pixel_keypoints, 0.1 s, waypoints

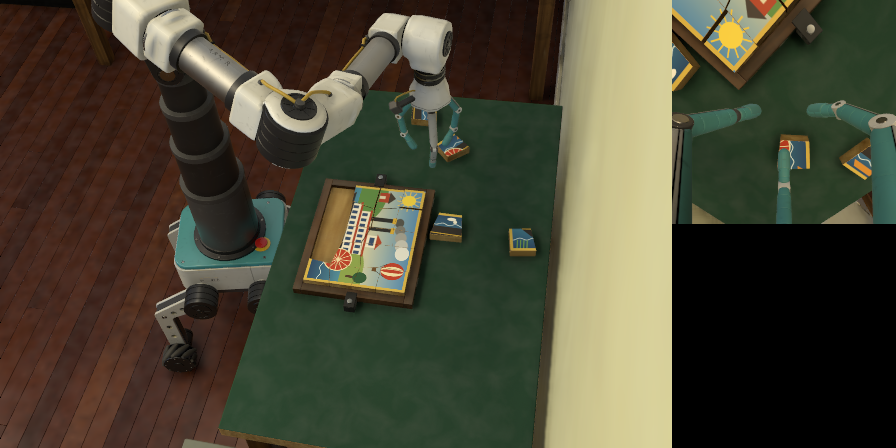R 197 -155 1742, 10 62 78, -4 -78 62, 61, tips 0 -37 199, 32 18 199, -33 19 200. Base. Camera 1354, -10 -61 -78

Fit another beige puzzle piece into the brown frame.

R612307523613390521610346523t500500500i499500500m500500500 B500499500
